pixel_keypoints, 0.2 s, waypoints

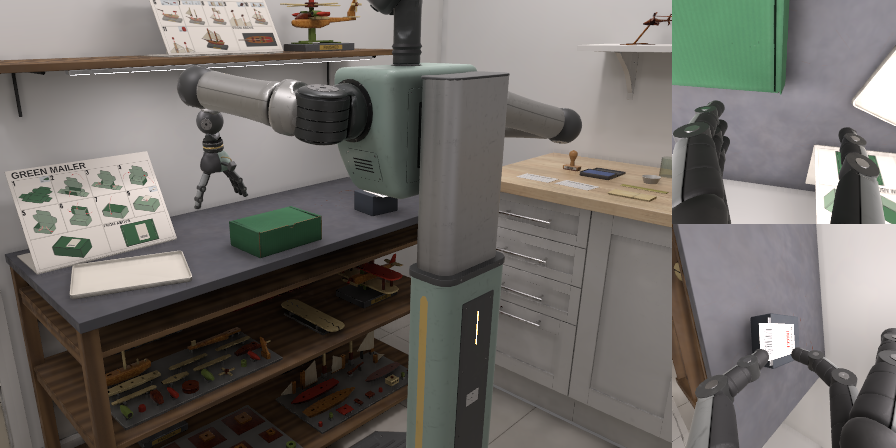R 225 -177 2027, -71 43 55, -38 -90 21, 25, tips 0 -27 144, 23 102 130, 0 16 145, -23 102 130. L -351 -83 1783, 4 91 42, -76 30 -58, 126, tips 0 75 145, 23 -74 147, 0 -74 147, -23 -74 147. Base. Camera 1423, -1 -95 -31

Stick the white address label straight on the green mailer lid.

R592396499566429500561415499t500504500i500499501m500499499r500500500 L379402500363468502402449499t500500500i500500500m500500500r500500500 B500500500
